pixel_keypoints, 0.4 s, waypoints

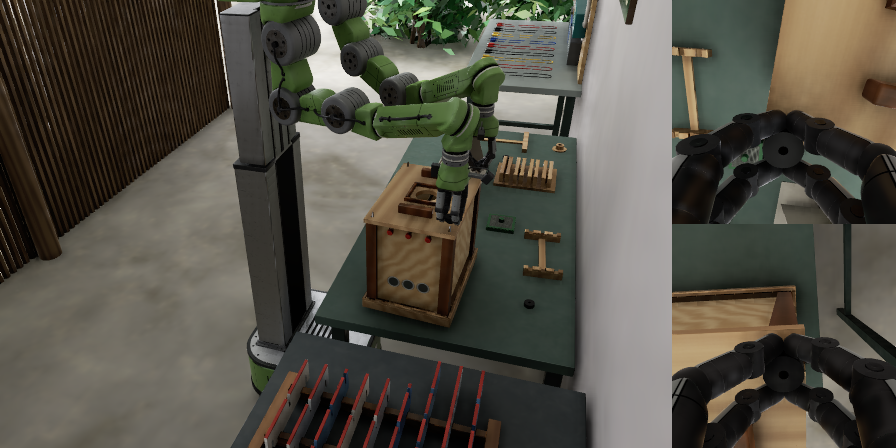R 275 -17 1413, 4 84 54, -42 51 -75, 0, tips 19 -7 146, 18 8 146, -18 7 146, -18 -7 146. L 395 -167 1644, 4 85 53, -97 -9 22, 0, tips 19 8 146, 18 -6 147, -18 -8 146, -18 6 147. Base. Camera 1085, -4 -84 -54

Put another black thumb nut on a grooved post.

R616429505614490506611498503t500502499i500496498m500496498r500505498 L642355504t500497499i500506497m500505498r500493497 B500500500
